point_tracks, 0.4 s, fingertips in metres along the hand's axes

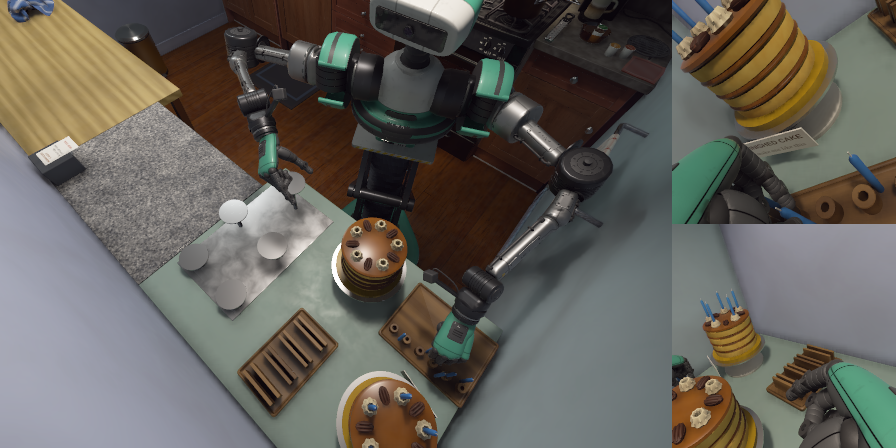R -88 -97 756, 69 58 43, -35 79 -50, 60, tips 15 -5 124, 15 98 125, 6 44 74, -10 40 66, -22 39 60. L 241 306 758, -3 56 83, 45 -73 51, 0, tips 15 -36 124, 16 -58 125, 6 -43 74, -10 -40 66, -22 -39 59. Base. Camera 887, 1 -50 -87
0: (260.2, 150.4, 0.704)
1: (305.8, 172.0, 0.776)
2: (292.3, 195.9, 0.736)
3 thumb: (0.015, -0.005, 0.124)
4 index: (0.015, 0.098, 0.125)
5 middle: (0.006, 0.044, 0.074)
6 ring: (-0.010, 0.040, 0.066)
7 little: (-0.022, 0.039, 0.060)
10: (449.5, 334.5, 0.659)
11: (434.2, 343.3, 0.763)
12: (431.9, 350.9, 0.753)
13 thumb: (0.015, -0.036, 0.124)
14 index: (0.016, -0.058, 0.125)
15 middle: (0.006, -0.043, 0.074)
16 ring: (-0.010, -0.040, 0.066)
17 little: (-0.022, -0.039, 0.059)
base: (0.000, 0.000, 0.000)

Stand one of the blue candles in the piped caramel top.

0: (260.3, 150.5, 0.704)
1: (305.8, 172.0, 0.776)
2: (292.4, 195.9, 0.736)
3 thumb: (0.015, -0.004, 0.124)
5 middle: (0.006, 0.044, 0.073)
6 ring: (-0.010, 0.040, 0.065)
10: (451.1, 333.8, 0.650)
11: (435.5, 342.8, 0.755)
12: (433.1, 350.5, 0.745)
13 thumb: (0.016, -0.044, 0.121)
14 index: (0.017, -0.050, 0.123)
15 middle: (0.006, -0.043, 0.071)
16 ring: (-0.010, -0.040, 0.063)
17 little: (-0.021, -0.039, 0.056)
